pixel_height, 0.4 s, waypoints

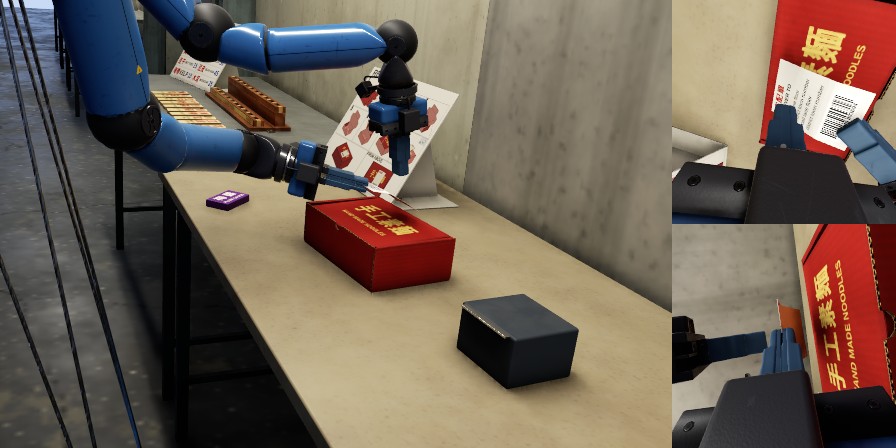R 73 356 1266, 98 18 -4, -18 98 -10, 0. L 143 328 1297, 15 99 8, -87 17 -47, 0. Base. Camera 503, 3 32 95, 100 -8 0

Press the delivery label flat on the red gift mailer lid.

R356194128500500500501 L398177156500500500501 B500500500
